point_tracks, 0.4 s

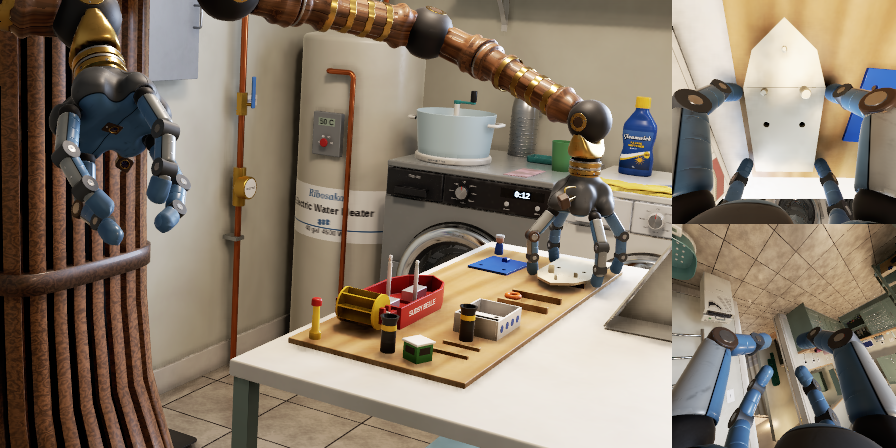R -212 -16 1032, 30 81 -50, 68 -55 -48, 56, tips 0 -38 179, 38 0 179, 0 38 179, -38 0 179. L 465 82 1920, -5 98 21, -97 0 -24, 155, tips 0 87 179, 87 0 179, 0 -88 179, -87 0 179. Base. Camera 498, 6 -97 -22
0: (111.2, 120.7, 1.092)
1: (111.5, 227.9, 1.050)
2: (154.3, 187.3, 1.013)
3: (0.000, -0.038, 0.179)
4: (0.038, 0.000, 0.179)
5: (0.000, 0.038, 0.179)
6: (-0.038, 0.000, 0.179)
10: (580.0, 204.6, 1.895)
11: (532.3, 265.6, 1.899)
12: (614.2, 264.3, 1.941)
13: (0.000, 0.087, 0.179)
14: (0.087, 0.000, 0.179)
15: (0.000, -0.088, 0.179)
16: (-0.087, 0.000, 0.179)
base: (0.000, 0.000, 0.000)

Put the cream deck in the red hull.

0: (111.0, 120.6, 1.092)
1: (111.5, 227.8, 1.050)
2: (154.1, 187.3, 1.013)
6: (-0.037, 0.000, 0.179)
10: (580.0, 204.6, 1.895)
11: (536.7, 265.5, 1.902)
12: (610.0, 264.4, 1.939)
13: (0.000, 0.079, 0.179)
14: (0.073, 0.000, 0.179)
15: (0.000, -0.072, 0.179)
16: (-0.073, 0.000, 0.179)
